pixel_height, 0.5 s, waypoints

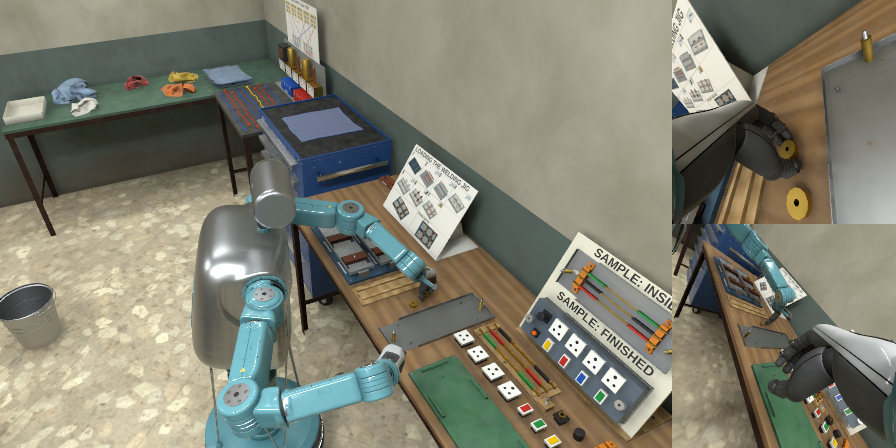R 101 1007 790, 12 97 23, 43 -26 87, 22, tips 15 29 124, 22 65 125, 4 65 125. L 262 1184 1258, 0 100 0, -54 0 -84, 32, tips 15 -23 124, 24 -70 125, 6 -71 125. Base. Camera 1198, -2 57 82, 100 4 0

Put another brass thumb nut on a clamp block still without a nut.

R391373192500500500501t500500500i500500500m500500500 L424293015500499500475t500493500i500510500m500510500 B500500500
